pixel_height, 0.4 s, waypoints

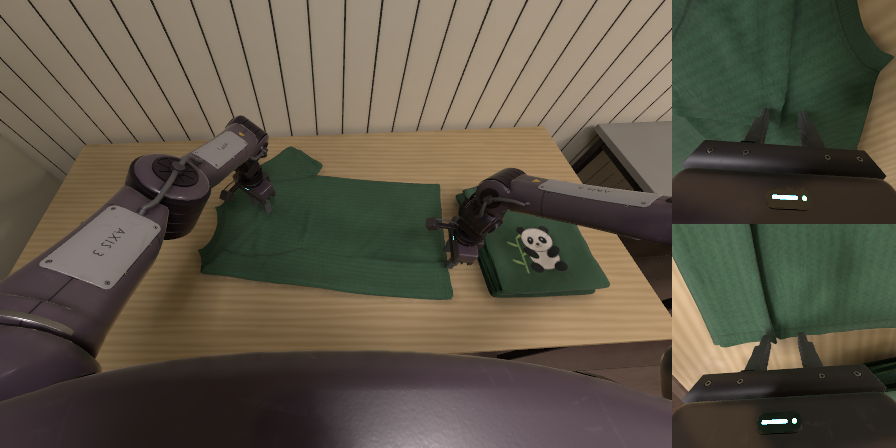R 308 704 330, 0 100 0, 12 0 99, 39. L -227 702 500, 0 100 0, -80 0 60, 41. Base. Head 0 58. Camera 735, 0 85 53, 100 0 0

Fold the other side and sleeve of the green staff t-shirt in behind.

R448252033500500500507 L259202036500501500501 B500500500 E499500
